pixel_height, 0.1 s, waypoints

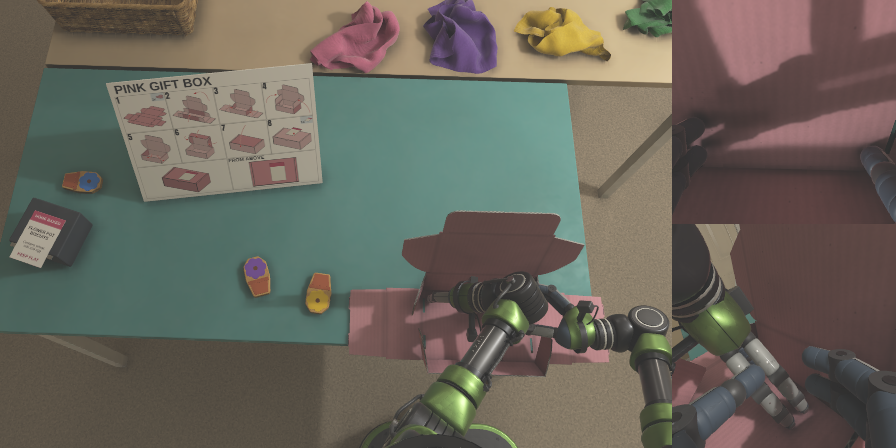R 373 1206 296, -80 23 55, 60 22 77, 29, tips 0 -23 146, 12 22 147, -12 23 147. L 271 1290 313, 4 99 17, -99 2 13, 117, tips 0 68 145, 12 -67 147, -12 -66 146. Base. Camera 1309, 0 93 36, 100 0 0

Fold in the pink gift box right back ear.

R519307098493504510500t500500500i500500500m500498499 L460303009500499501485t500494502i500508502m500500501 B500499500
